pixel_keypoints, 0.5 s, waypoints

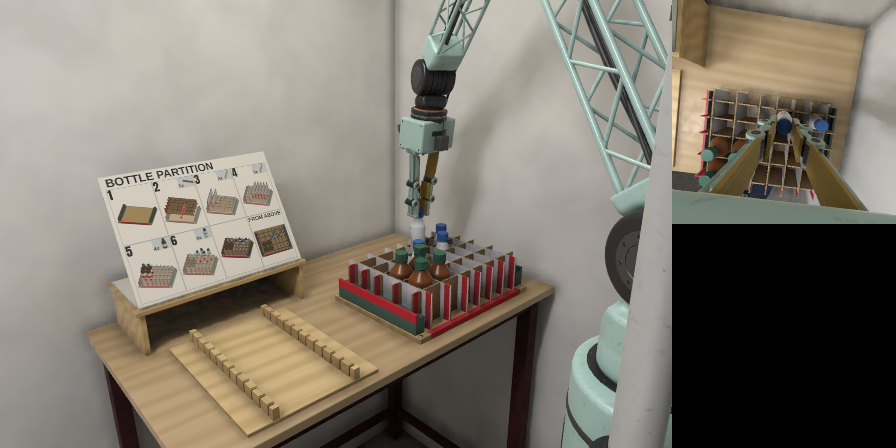R 221 -45 1406, -4 92 39, 78 -22 58, 28. Camera 620, -4 -95 -31

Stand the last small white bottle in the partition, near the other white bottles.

R585440513576505514586501511
